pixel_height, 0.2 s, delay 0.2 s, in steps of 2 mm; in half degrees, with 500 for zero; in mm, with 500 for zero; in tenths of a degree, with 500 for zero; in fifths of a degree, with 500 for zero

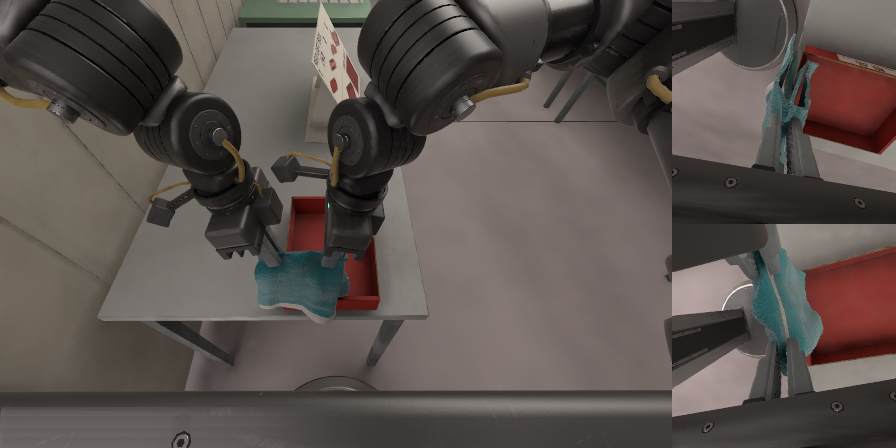R -10 382 210, -23 97 -11, 0 11 99, 8. L -94 377 209, 23 97 -11, 0 11 99, 8. Base. Head 0 55. Camera 1440, 0 82 57, 100 0 0

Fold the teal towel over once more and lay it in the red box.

R329262523497500500498 L273262524496500501497 B500500500
